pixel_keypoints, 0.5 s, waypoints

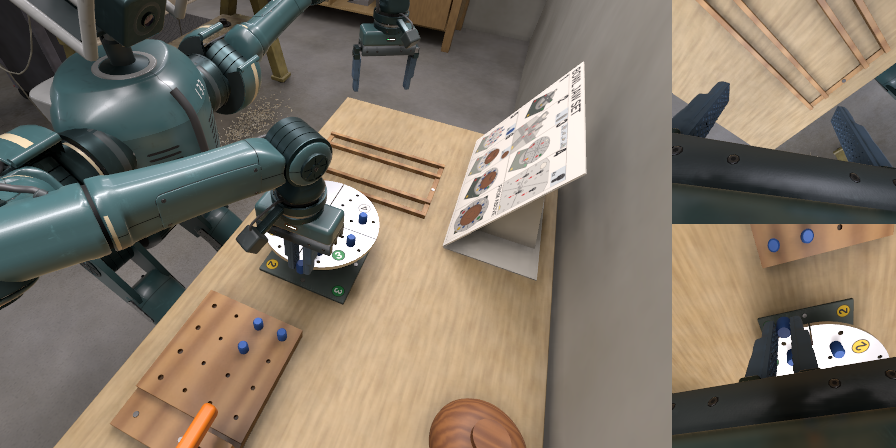R -53 59 575, -5 67 74, -91 -33 24, 14. L 102 -315 843, -4 66 75, -99 8 -13, 106. Base. Camera 617, 5 -67 -75

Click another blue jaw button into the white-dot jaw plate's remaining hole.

R510366652511455634500449627 L552206500
